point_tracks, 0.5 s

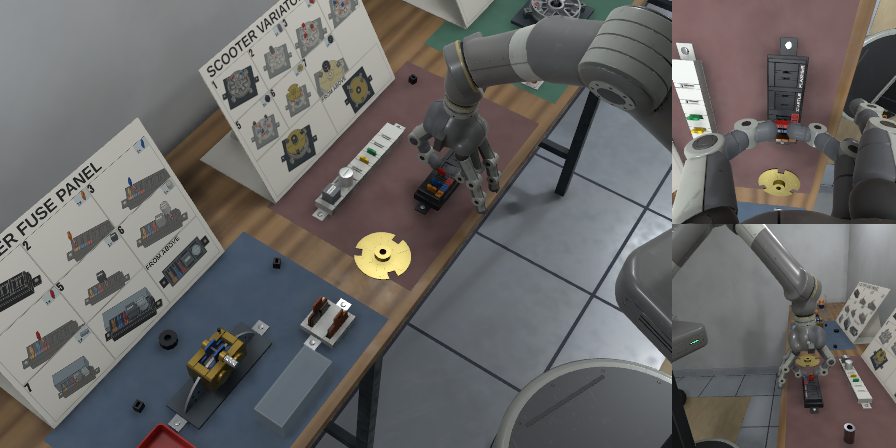R 204 -103 1564, -5 56 83, 82 50 -29, 11, tips 0 -20 159, 30 94 176, 0 14 161, -30 101 174. Camera 1253, 0 -59 -81
0: (453.6, 127.2, 1.465)
1: (435.9, 164.9, 1.568)
2: (449.7, 172.7, 1.560)
3: (0.000, -0.020, 0.159)
4: (0.030, 0.094, 0.176)
5: (0.000, 0.014, 0.161)
6: (-0.030, 0.101, 0.174)

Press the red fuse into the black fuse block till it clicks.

0: (454.7, 131.1, 1.469)
1: (438.2, 168.9, 1.572)
2: (447.1, 174.2, 1.567)
3: (0.000, -0.007, 0.151)
5: (0.000, -0.006, 0.148)
6: (-0.030, 0.099, 0.175)
